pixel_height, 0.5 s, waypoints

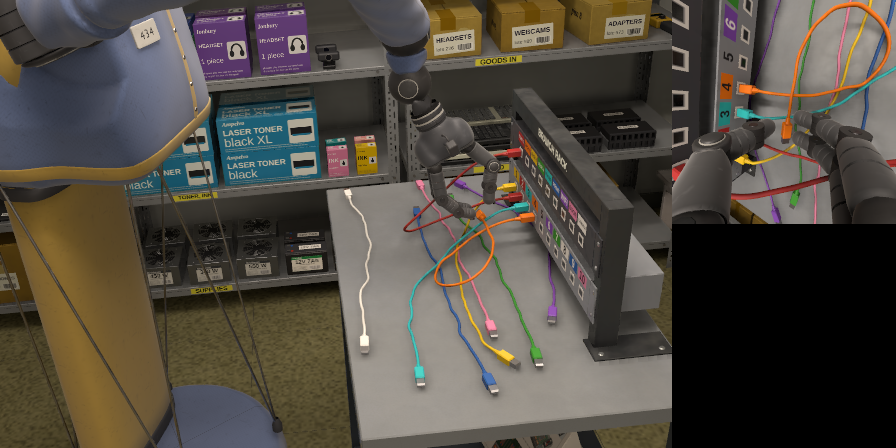R 216 714 1326, 45 89 -10, -89 43 -16, 22, tips 0 -23 176, 15 22 178, -15 22 178. Base. Camera 802, -3 49 87, 100 7 0

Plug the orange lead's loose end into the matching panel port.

R474202081500500499499t500500500i500500500m500500500 B500500500
